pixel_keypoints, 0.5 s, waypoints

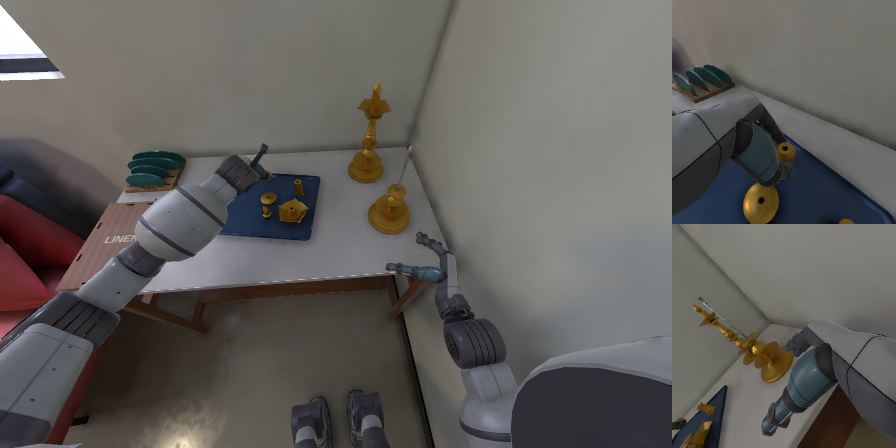R 201 79 626, -66 -35 66, 73 -52 45, 119, tips 21 -14 152, 30 130 154, 6 130 155. L -263 -181 833, 35 10 93, 79 50 -35, 19, tips 21 -30 153, 23 -84 155, 9 -54 81. Camera 650, 0 -57 -82

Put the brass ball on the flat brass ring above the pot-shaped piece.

R613572500t500500500i500500500m500500500 L423386393451414402446408400t501486497i502513497m500499499
